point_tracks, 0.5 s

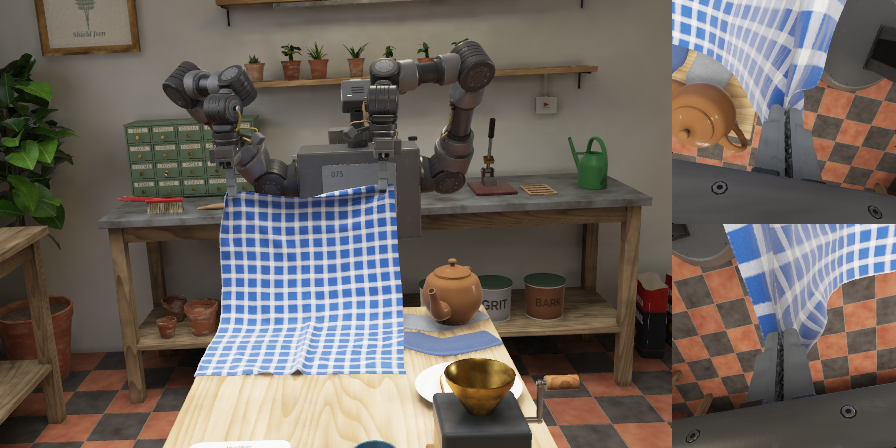R -261 -82 1762, 7 96 27, -2 27 -96, 3. L 117 -99 1749, 1 97 23, 2 -23 97, 2. Camera 1501, -5 -97 -24
0: (226.2, 143.4, 1.730)
1: (232.2, 189.6, 1.773)
2: (230.7, 191.6, 1.751)
10: (382.0, 135.5, 1.721)
11: (381.7, 182.7, 1.760)
12: (382.1, 184.3, 1.738)

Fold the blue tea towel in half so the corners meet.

0: (218.9, 163.9, 1.644)
1: (224.4, 212.2, 1.686)
2: (222.6, 214.6, 1.662)
10: (379.8, 153.6, 1.625)
11: (381.0, 203.1, 1.663)
12: (381.4, 204.9, 1.644)
